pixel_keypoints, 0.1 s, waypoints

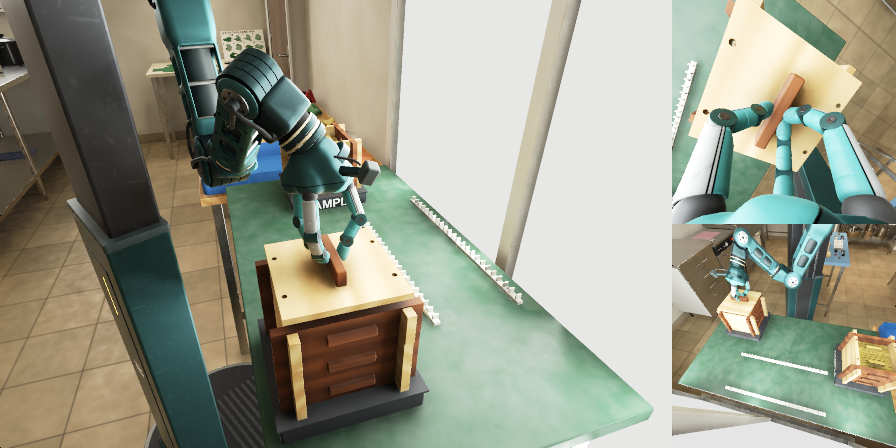R -15 41 571, 9 95 29, -96 16 -23, 9, tips 0 -22 153, 7 4 149, -7 4 149. Base. Camera 562, -2 -86 -50

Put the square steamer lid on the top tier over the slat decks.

R479422505494545503481548506t500529483i489493492m511493492 B500500500
